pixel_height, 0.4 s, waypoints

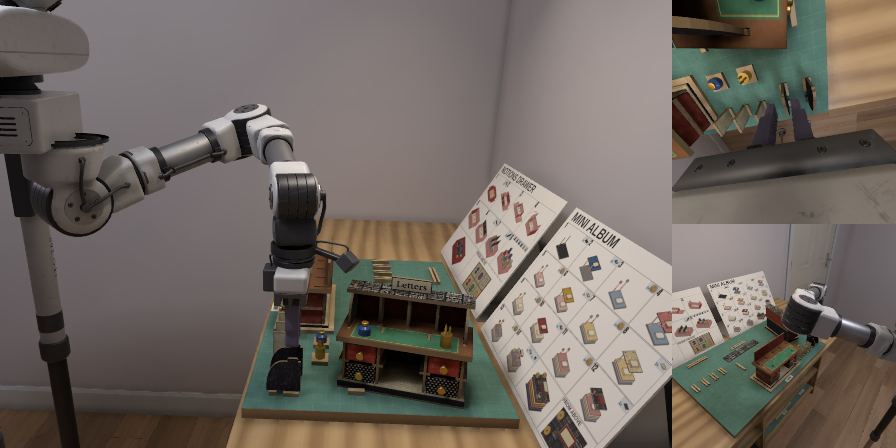R -54 408 740, 0 100 0, -2 0 -100, 21. Base. Camera 506, 1 29 96, 100 -3 0

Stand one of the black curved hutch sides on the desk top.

R292351066500500500500
